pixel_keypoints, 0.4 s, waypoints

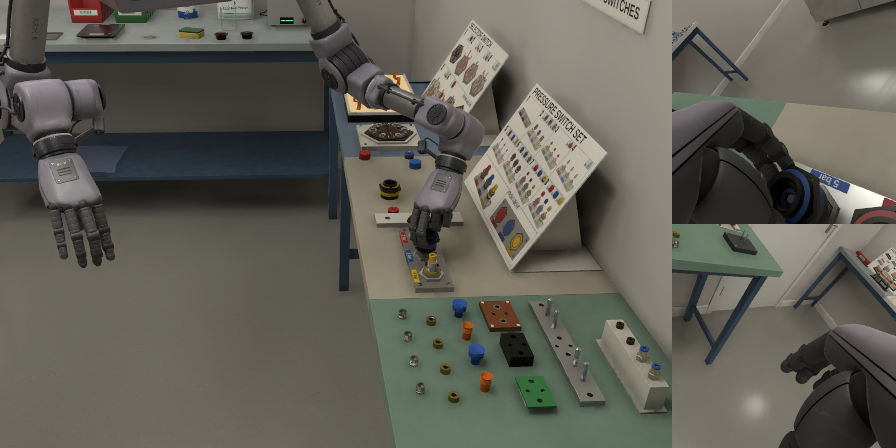R -390 24 1114, -1 87 49, 56 41 -72, 96, tips 15 -12 123, 26 105 124, 5 106 125, -16 106 122, -40 102 103. L 187 23 1442, 0 87 49, 53 -41 74, 45, tips 15 -16 124, 23 -76 125, 5 -76 125, -12 -43 56, -28 -40 51. Base. Camera 781, 1 -87 -49

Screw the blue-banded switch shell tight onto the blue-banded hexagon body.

R244418500245499500268545500t500500500i500500500m500500500r500500500l500500500 L594436501601513486577515516t502474494i499515497m500514496r500501501l500500500 B500500500
